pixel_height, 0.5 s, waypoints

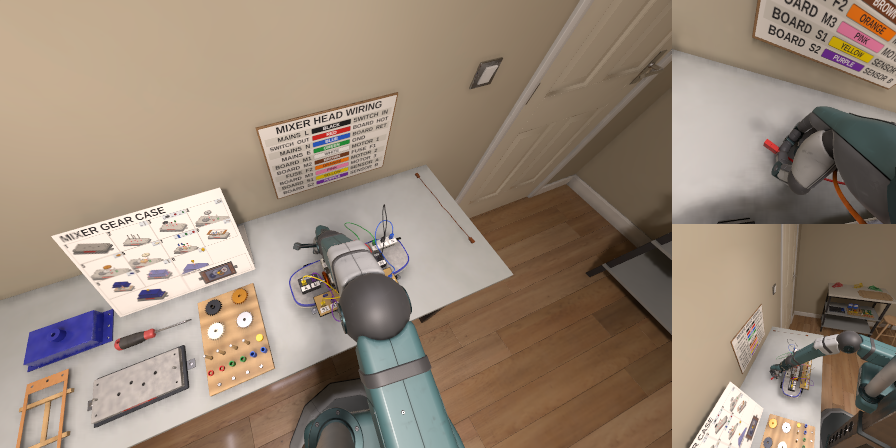R -71 848 430, -27 96 -9, 11 12 99, 0, tips 18 40 107, 19 52 109, 6 44 67. Base. Head 82 58. Camera 855, 0 85 53, 100 0 0

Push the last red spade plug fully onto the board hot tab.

R313231072500500500501t502516489i503485489m500501496 B500500500
